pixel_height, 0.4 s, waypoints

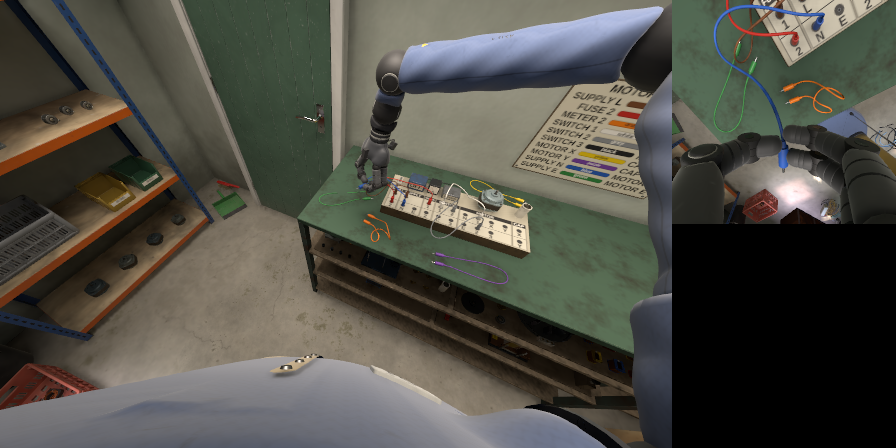R 109 552 608, -11 99 -6, 49 0 -87, 2, tips 0 -14 158, 15 8 159, -15 14 160. Base. Camera 750, 0 79 62, 100 0 0

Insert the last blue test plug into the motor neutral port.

R388167276499590499498t500506497i500496499m500494498 B500500500
